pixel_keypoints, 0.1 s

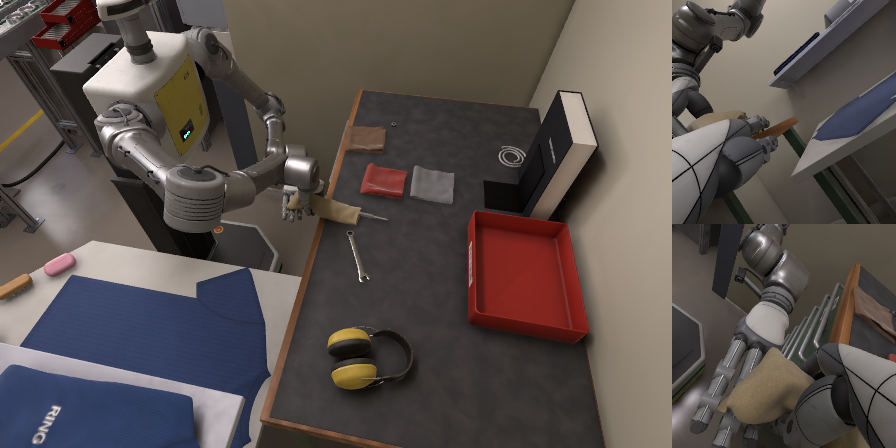R -82 -40 1205, -2 79 61, 21 -59 78, 0, tips 18 48 132, 24 62 134, 6 50 134, -11 52 130. L -148 -16 1292, 3 98 20, -3 -20 98, 39, tips 30 -105 101, 29 -155 105, 5 -166 110, -19 -156 106. Base. Camera 1820, -1 -62 -78

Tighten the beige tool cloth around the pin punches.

R471433498472483503474477502t500512495i499491497m500498498r500500500 L453438500456488504454494496t500500500i500500500m500500500r500499499 B500500500
